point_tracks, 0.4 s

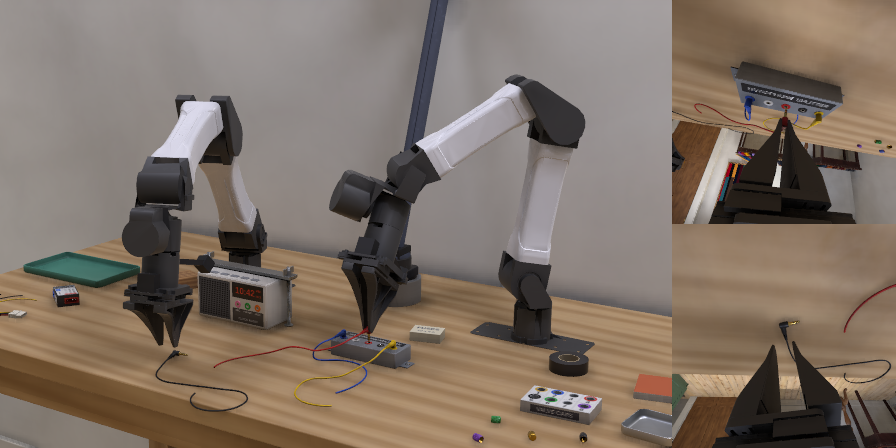R -265 182 1769, -7 99 7, 96 9 -28, 22. L 53 159 1767, -29 91 -28, 86 13 -49, 7. Camera 1438, 0 -97 -24
0: (171.8, 262.7, 1.760)
1: (155.2, 336.5, 1.775)
2: (179.6, 339.6, 1.763)
10: (389.7, 253.5, 1.800)
11: (376.0, 325.1, 1.760)
12: (361.1, 322.2, 1.773)

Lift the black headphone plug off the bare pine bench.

0: (171.9, 263.2, 1.761)
1: (155.4, 337.0, 1.775)
2: (179.8, 340.1, 1.764)
10: (389.7, 254.7, 1.801)
11: (373.9, 325.9, 1.763)
12: (362.8, 323.7, 1.772)
